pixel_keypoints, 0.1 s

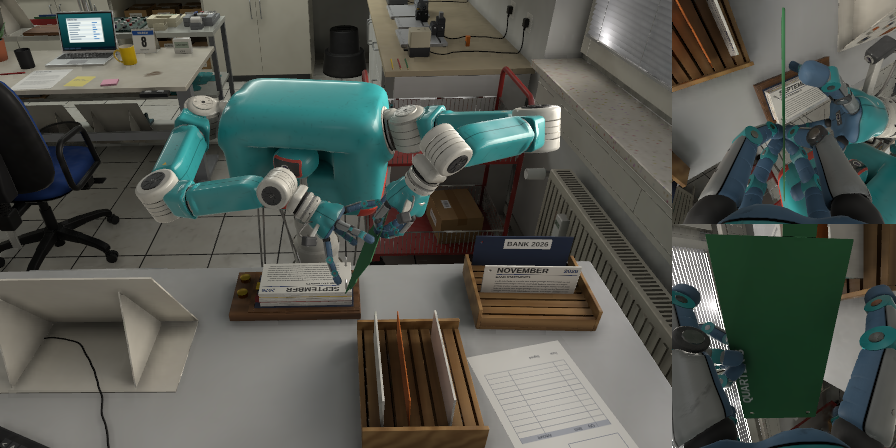R 62 41 1028, 84 53 8, -13 6 99, 126, tips 0 -95 108, 94 0 109, 0 95 109, -94 0 109. L 91 10 995, -46 64 61, -79 2 -62, 1, tips 0 7 123, 8 0 123, 0 -8 122, -7 0 122. Base. Camera 1583, -2 -82 -57

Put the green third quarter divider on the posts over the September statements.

R483486501539530500527531500t500510509i490500507m500491506r510500507 L578444500542506502547506498t500490494i486501492m500512493r513501492 B500500500
